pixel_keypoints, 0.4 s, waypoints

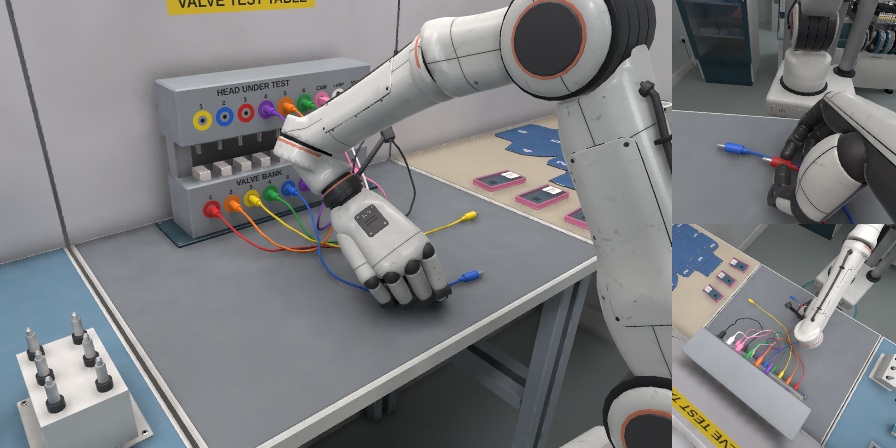R 144 104 825, 45 69 57, 39 42 -82, 0, tips 25 52 153, 26 80 156, 9 62 100, -14 57 90, -30 56 81. Base. Camera 1312, 1 -89 -45

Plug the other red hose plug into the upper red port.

R563500487589575488596585488t500503499i501495499m500500493r500501493l500502494 B500500500
